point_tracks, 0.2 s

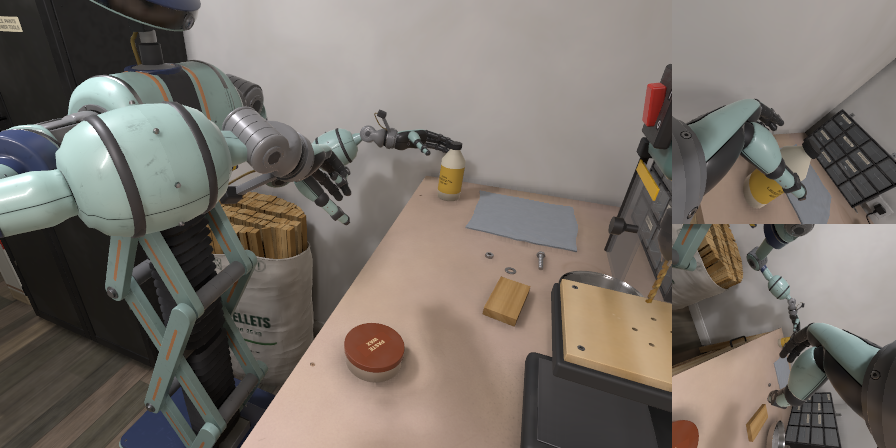R 9 -32 649, 60 62 50, -3 -61 79, 56, tips 15 11 124, 24 82 125, 7 83 125, -10 40 66. L 309 -229 1201, 64 52 -56, -76 33 -56, 96, tips 15 11 123, 21 -104 125, 4 -104 126, -13 -105 122. Camera 529, 0 -87 -49
0: (292.1, 150.1, 0.589)
1: (341.5, 217.0, 0.619)
2: (339.7, 190.2, 0.679)
3: (0.015, 0.011, 0.124)
4: (0.024, 0.082, 0.125)
5: (0.007, 0.083, 0.125)
6: (-0.010, 0.040, 0.066)
10: (408.2, 131.3, 1.269)
11: (425.8, 151.4, 1.169)
12: (449.6, 142.5, 1.233)
13: (0.015, 0.011, 0.123)
14: (0.021, -0.104, 0.125)
15: (0.004, -0.104, 0.126)
16: (-0.013, -0.105, 0.122)

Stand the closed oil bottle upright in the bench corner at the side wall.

0: (292.2, 150.1, 0.589)
1: (341.6, 217.1, 0.619)
2: (339.8, 190.1, 0.679)
4: (0.024, 0.082, 0.126)
10: (408.9, 118.9, 1.252)
11: (424.7, 144.2, 1.165)
12: (448.5, 136.0, 1.230)
13: (0.015, 0.010, 0.124)
14: (0.021, -0.105, 0.124)
16: (-0.012, -0.104, 0.122)
